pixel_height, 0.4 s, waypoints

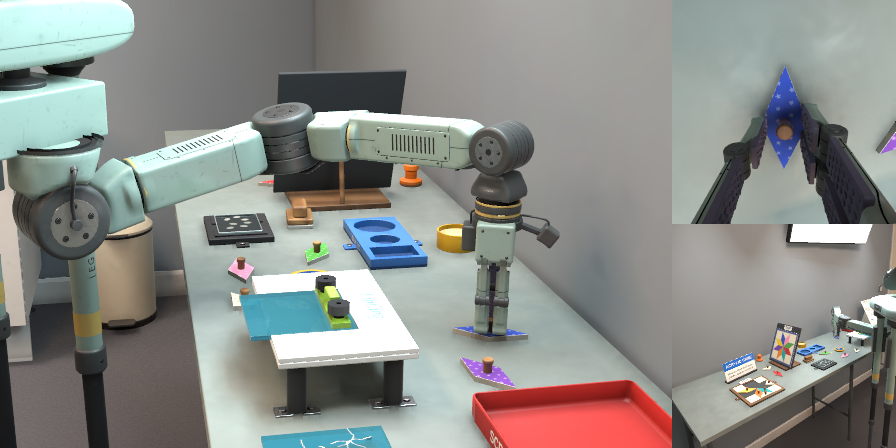R 226 557 1338, 0 100 0, -20 0 -98, 31. Base. Camera 589, 0 30 95, 100 -1 0

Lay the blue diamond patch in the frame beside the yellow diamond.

R491316030500500500469
